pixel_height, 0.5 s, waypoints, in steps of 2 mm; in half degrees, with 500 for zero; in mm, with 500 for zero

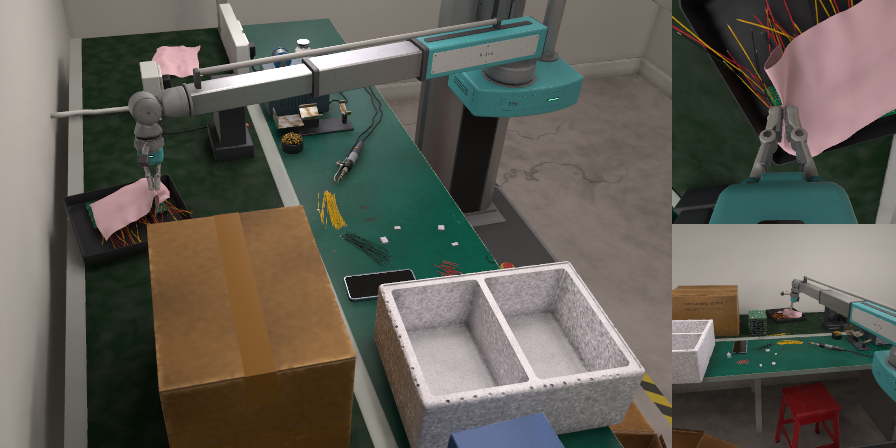R -414 1025 1415, 3 97 -22, -99 0 -13, 2. Camera 1861, 2 62 78, 100 -3 0

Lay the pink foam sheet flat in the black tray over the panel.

R152180426500500500498
